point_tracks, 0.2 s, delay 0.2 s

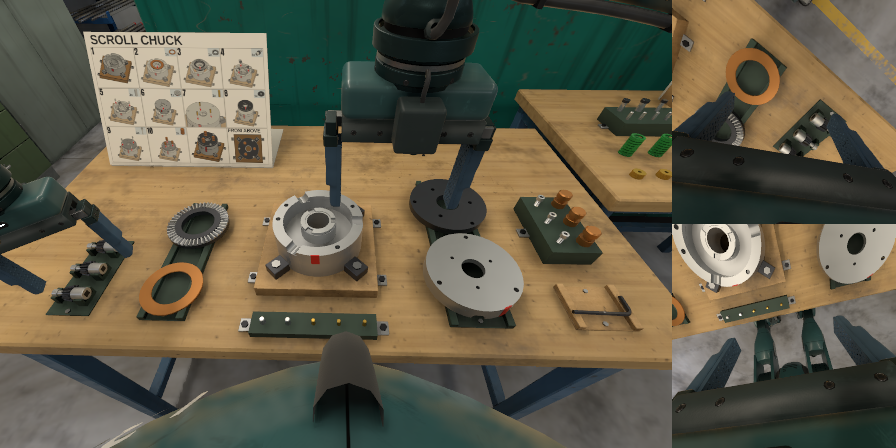R 60 -32 315, 0 68 73, 100 2 -2, 110. L -354 57 418, 16 65 74, -91 40 -15, 110. Base. Head 2 47. Camera 1331, 0 -68 -73
0: (415.7, 71.6, 0.227)
1: (330.4, 191.1, 0.316)
2: (455.7, 193.8, 0.314)
10: (-8.3, 203.4, 0.329)
11: (29.1, 284.4, 0.408)
12: (126.3, 245.1, 0.428)
base: (0.000, 0.000, 0.000)
head: (0.028, 0.820)

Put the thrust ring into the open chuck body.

0: (415.6, 71.8, 0.227)
1: (330.4, 191.3, 0.316)
2: (455.6, 193.9, 0.314)
10: (65.9, 218.7, 0.375)
11: (81.9, 287.5, 0.453)
12: (169.6, 258.5, 0.470)
